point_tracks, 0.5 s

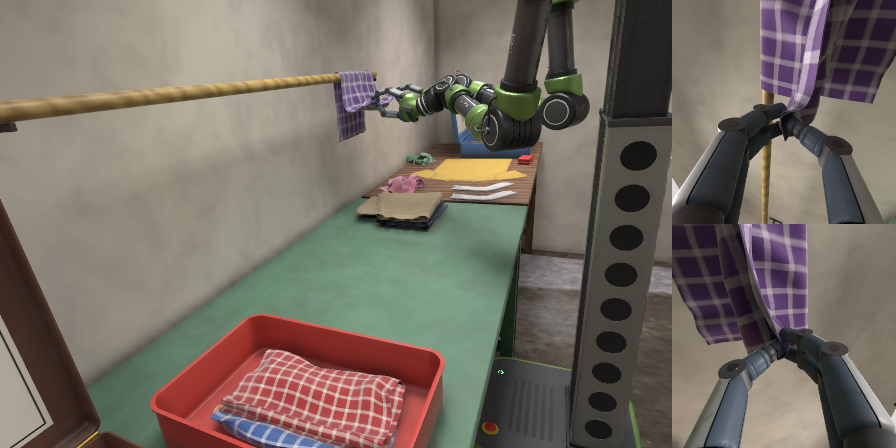R 223 -473 1507, -88 -34 34, 17 -88 -44, 0, tips 0 -3 145, 12 4 147, -12 4 147. L 129 -402 1333, -88 -33 34, -16 88 44, 0, tips 0 5 145, 12 -6 147, -12 -4 147. Base. Camera 521, -10 -94 -33
0: (427.5, 101.1, 1.467)
1: (395.4, 96.1, 1.512)
2: (396.7, 90.5, 1.503)
3: (0.000, -0.003, 0.145)
4: (0.012, 0.004, 0.147)
5: (-0.012, 0.004, 0.147)
10: (410.2, 107.0, 1.292)
11: (374.5, 101.3, 1.337)
12: (375.7, 95.0, 1.328)
13: (0.000, 0.005, 0.145)
14: (0.012, -0.006, 0.147)
15: (-0.012, -0.004, 0.147)
base: (0.000, 0.000, 0.000)

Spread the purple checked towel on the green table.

0: (432.1, 85.5, 1.431)
1: (399.2, 80.3, 1.475)
2: (400.6, 74.5, 1.467)
3: (0.000, 0.027, 0.123)
4: (0.012, -0.022, 0.132)
5: (-0.012, -0.021, 0.132)
10: (415.1, 89.7, 1.257)
11: (378.2, 84.0, 1.300)
12: (379.6, 77.4, 1.291)
13: (0.000, -0.025, 0.125)
14: (0.012, 0.021, 0.133)
15: (-0.012, 0.020, 0.132)
